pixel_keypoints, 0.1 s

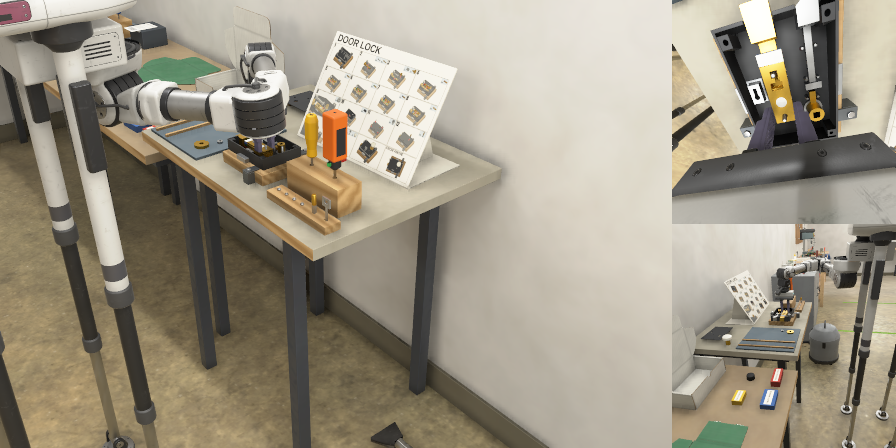R -177 -197 1789, 0 86 51, 78 -32 54, 27. Base. Camera 1691, 0 -86 -51

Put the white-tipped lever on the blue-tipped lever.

R426314500425383505432380496 B500500500
